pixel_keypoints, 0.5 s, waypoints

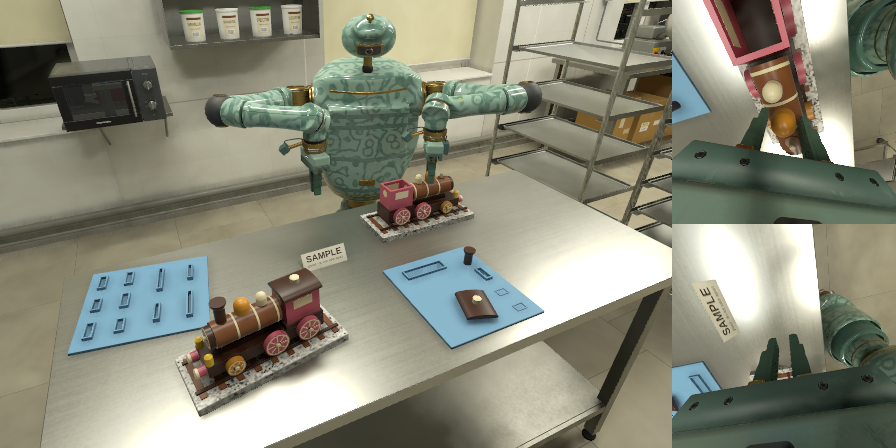R -59 -103 1268, 1 86 52, -41 -47 78, 16. L 292 -149 1337, 2 85 52, 10 -52 85, 41. Base. Camera 719, -1 -85 -52

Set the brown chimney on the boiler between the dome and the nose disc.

L601356468596408470598419469 B500500500
